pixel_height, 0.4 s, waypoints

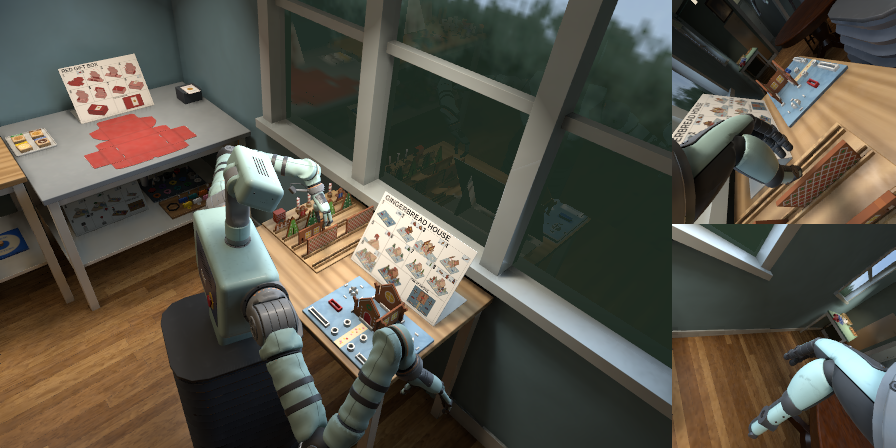R 261 1019 600, 0 100 0, 93 0 -35, 81, tips 13 -10 103, 18 89 104, 3 90 105. L 6 1145 1388, 1 100 -1, -66 1 75, 21, tips 12 -23 105, 18 -56 105, 3 -57 105. Base. Camera 1297, 3 64 77, 100 -5 0

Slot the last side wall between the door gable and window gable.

R423398278 L312219119500500501500t500500500i500500500m500500500 B500500500
